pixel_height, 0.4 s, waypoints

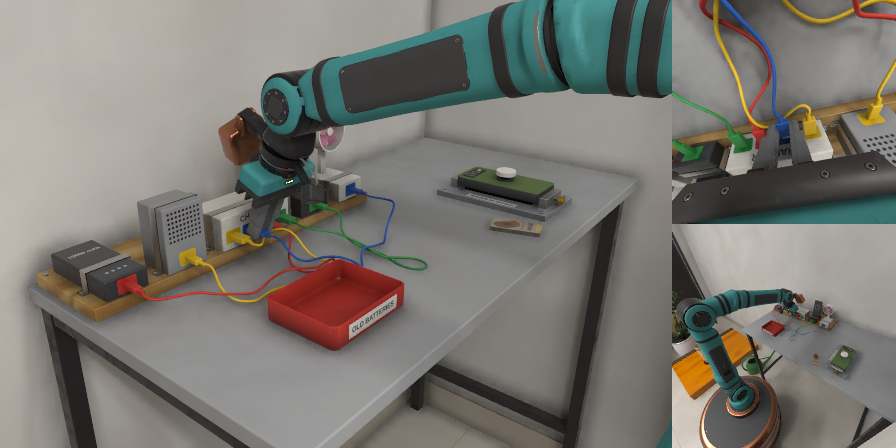R -118 378 886, -31 92 26, -64 0 -77, 16. Camera 431, 0 39 92, 100 0 0

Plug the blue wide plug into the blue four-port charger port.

R254225052500500500484
